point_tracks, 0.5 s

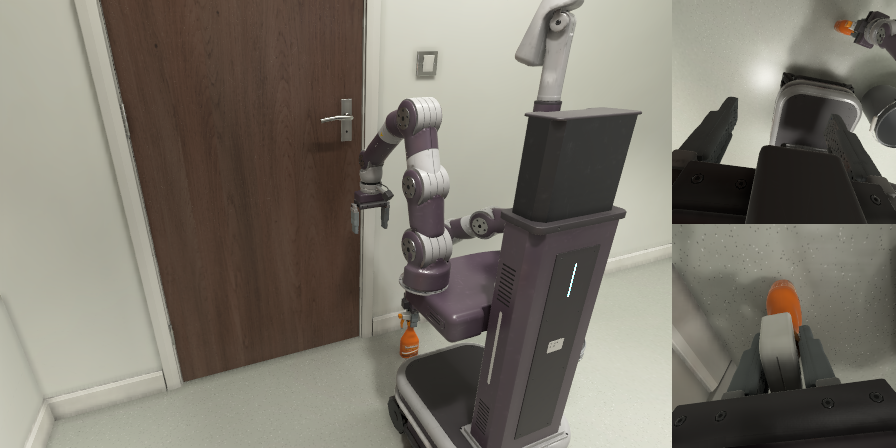R 323 416 1643, 2 92 39, 22 38 -90, 33. L 112 9 1263, 1 92 38, 94 -15 32, 94. Camera 1199, -1 -92 -39
0: (412.4, 296.6, 1.597)
1: (408.2, 316.7, 1.667)
2: (413.1, 324.1, 1.619)
10: (369.7, 190.7, 1.217)
11: (384.5, 223.1, 1.282)
12: (353.0, 228.3, 1.245)

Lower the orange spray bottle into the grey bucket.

0: (416.3, 285.0, 1.570)
1: (412.2, 306.4, 1.638)
2: (416.7, 312.8, 1.596)
10: (369.8, 190.7, 1.217)
11: (384.6, 223.1, 1.282)
12: (353.0, 228.3, 1.245)
